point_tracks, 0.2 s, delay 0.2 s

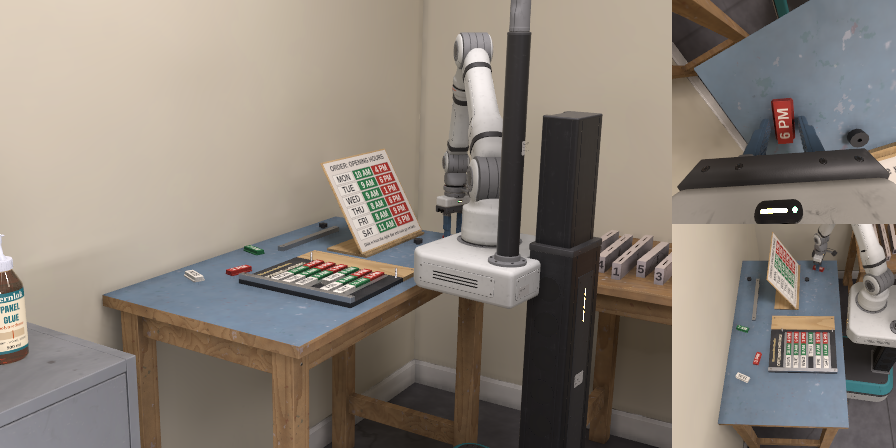R 361 30 2613, 0 97 24, -81 14 -57, 40. Base. Camera 669, 0 -97 -24
0: (453.7, 194.7, 2.584)
1: (459.3, 231.4, 2.630)
2: (445.2, 234.2, 2.596)
base: (0.000, 0.000, 0.000)

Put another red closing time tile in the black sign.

0: (453.7, 195.6, 2.585)
1: (454.7, 233.2, 2.620)
2: (449.9, 234.2, 2.608)
